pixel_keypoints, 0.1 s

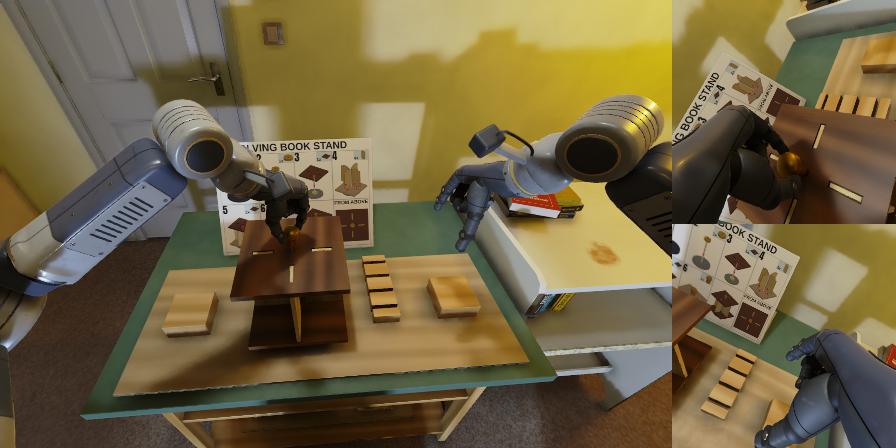R 192 -3 506, -26 75 60, -8 -64 76, 61, tips 14 -5 124, 15 98 125, 6 43 74, -10 40 66, -22 39 59. L -80 11 530, 0 76 64, -59 52 -62, 13, tips 15 -27 124, 15 -67 125, 6 -45 65, -10 -41 58, -21 -41 53. Base. Camera 606, 0 -77 -64

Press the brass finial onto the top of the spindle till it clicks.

R652402501621518505604475497t500500500i500500500m500500500r500500500l500500500 L445419501449513509457504493t501493498i501506499m500500500r500500500l501500500 B500500500
